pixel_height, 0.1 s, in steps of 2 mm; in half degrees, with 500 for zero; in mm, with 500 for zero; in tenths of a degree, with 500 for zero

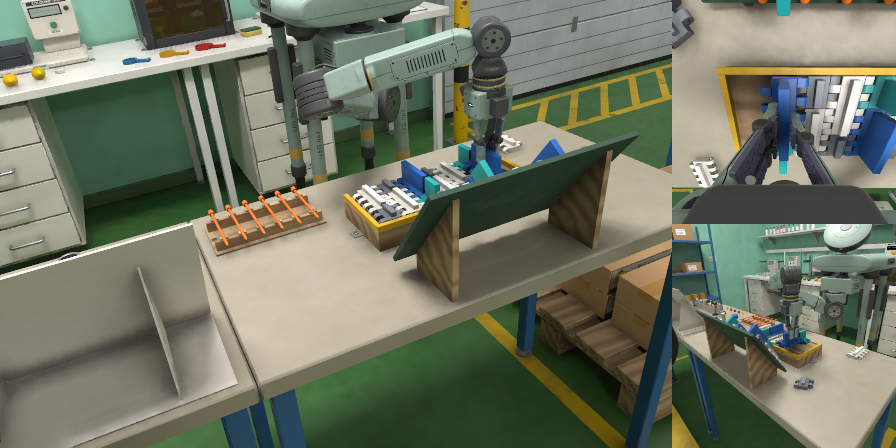R 269 511 1100, 0 100 0, -92 0 -40, 11. Base. Camera 1462, -5 51 86, 99 10 0

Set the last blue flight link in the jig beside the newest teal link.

R486154475500500500489 B500500500
